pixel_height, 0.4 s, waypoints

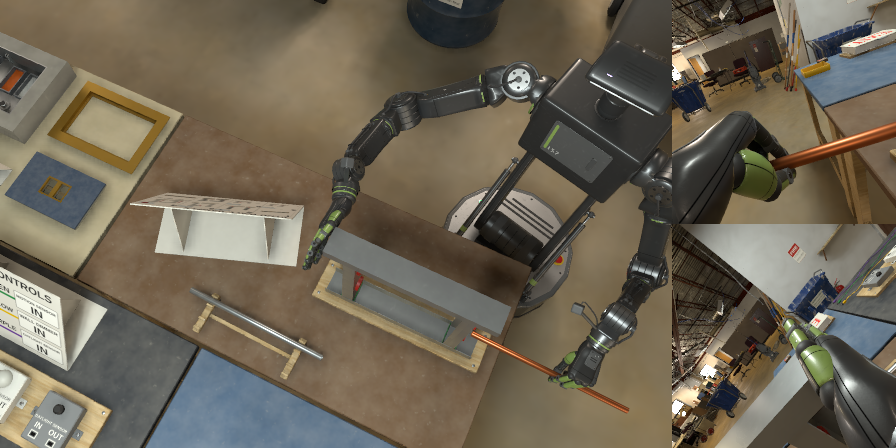R 28 1355 469, 47 0 -88, -88 0 -47, 30, tips 56 104 74, 27 144 97, 4 154 102, -17 145 97, -39 121 88. L 551 1600 212, -45 87 -20, 30 36 88, 0, tips 15 -40 123, 17 -50 125, 6 -45 63, -10 -43 56, -22 -42 51. Base. Camera 1710, 0 93 37, 100 0 0

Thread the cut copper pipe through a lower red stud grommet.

R352252356500500500499t500500500r500500500l499502497 L551377109500498499500t505477490i503517492m500501501r500500500l500500500 B500500500
